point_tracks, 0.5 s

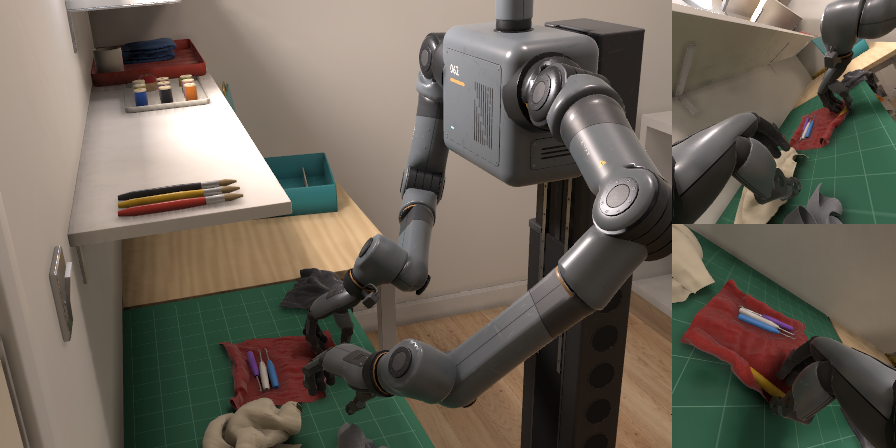R -11 242 1478, 6 92 40, -97 -4 23, 26, tips 16 26 124, 25 68 125, 6 68 125, -14 68 121. L 5 268 1196, -25 73 64, 67 61 -43, 40, tips 17 -19 124, 26 -75 125, 6 -75 125, -15 -75 121. Base. Camera 1581, -6 -92 -38
0: (325.7, 292.5, 1.430)
1: (340.9, 347.2, 1.472)
2: (318.3, 345.4, 1.483)
3: (0.016, 0.026, 0.124)
4: (0.025, 0.068, 0.125)
5: (0.006, 0.068, 0.125)
6: (-0.014, 0.068, 0.121)
10: (358.8, 345.3, 1.119)
11: (351.2, 405.9, 1.183)
12: (325.9, 379.1, 1.209)
13: (0.017, -0.019, 0.124)
14: (0.026, -0.075, 0.125)
15: (0.006, -0.075, 0.125)
16: (-0.015, -0.075, 0.121)
base: (0.000, 0.000, 0.000)

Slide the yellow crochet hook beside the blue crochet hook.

0: (325.8, 292.4, 1.430)
1: (339.7, 347.0, 1.473)
2: (319.8, 345.4, 1.483)
3: (0.017, 0.029, 0.123)
4: (0.025, 0.066, 0.125)
5: (0.006, 0.066, 0.124)
6: (-0.014, 0.064, 0.121)
10: (358.8, 345.3, 1.119)
11: (351.3, 405.9, 1.183)
12: (325.9, 379.0, 1.209)
14: (0.027, -0.075, 0.125)
